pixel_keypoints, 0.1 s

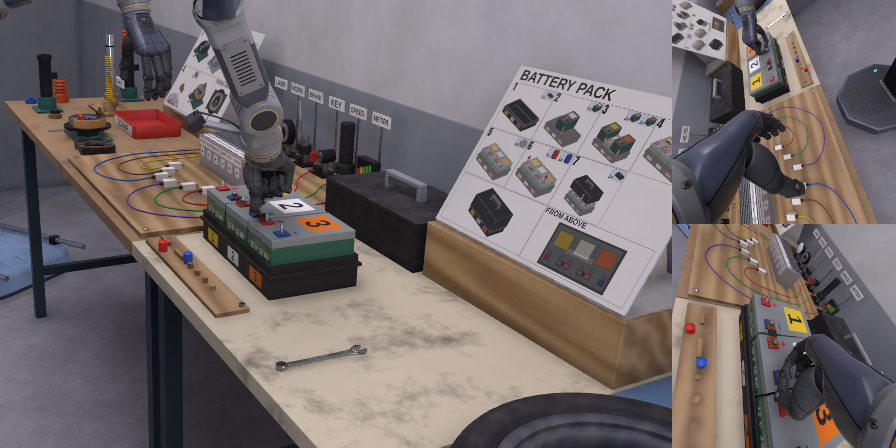R -131 -19 1357, -6 94 33, 12 -32 94, 0, tips 17 35 105, 19 56 108, 7 45 63, -10 42 57, -22 41 51. L -409 -288 1641, -24 84 48, -68 -50 54, 85, tips 15 3 124, 21 -97 125, 4 -97 125, -12 -98 122, -27 -94 107. Base. Camera 534, 6 -94 -32

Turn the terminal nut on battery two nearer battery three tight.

R424381499421485501424481497t501503498i501494497m500500500r500500500l500501499 L309207500287274501317307499t500500499i500500500m500500500r500500500l499497499 B500500500
